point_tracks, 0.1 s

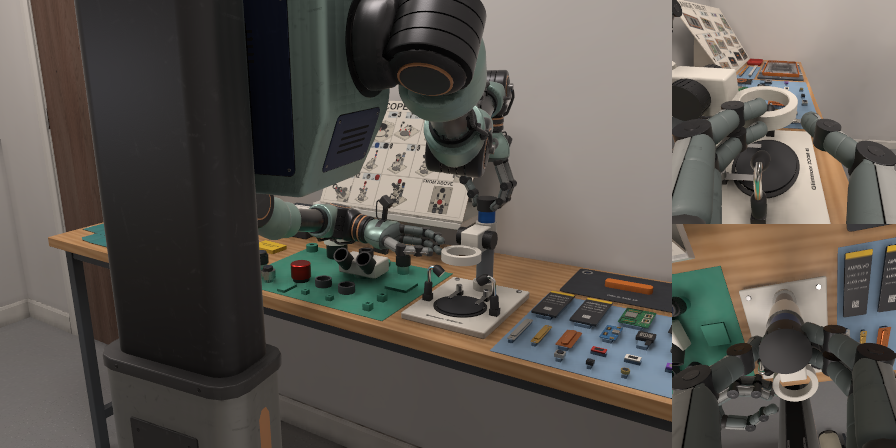R 317 -48 1329, 4 96 27, 74 15 -65, 29, tips 0 -24 145, 12 22 146, -12 23 146. L 192 48 1268, 81 23 -54, -59 24 -77, 30, tips 0 24 145, 12 -23 146, -12 -22 146. Base. Camera 532, -3 -96 -27
0: (487.1, 143.4, 1.296)
1: (475.1, 198.7, 1.345)
2: (496.2, 201.8, 1.313)
3: (0.000, -0.024, 0.145)
4: (0.012, 0.022, 0.146)
5: (-0.012, 0.023, 0.146)
10: (380.0, 232.6, 1.333)
11: (424.7, 250.4, 1.249)
12: (436.3, 243.8, 1.287)
13: (0.000, 0.024, 0.145)
14: (0.012, -0.023, 0.146)
15: (-0.012, -0.022, 0.146)
base: (0.000, 0.000, 0.000)

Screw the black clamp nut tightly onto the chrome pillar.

0: (487.4, 143.1, 1.295)
1: (480.4, 198.3, 1.343)
2: (491.4, 201.6, 1.313)
3: (0.000, -0.003, 0.137)
4: (0.012, 0.008, 0.142)
5: (-0.012, 0.007, 0.141)
10: (380.2, 232.6, 1.332)
11: (424.8, 250.5, 1.248)
12: (436.6, 243.8, 1.286)
14: (0.012, -0.023, 0.147)
15: (-0.012, -0.023, 0.147)
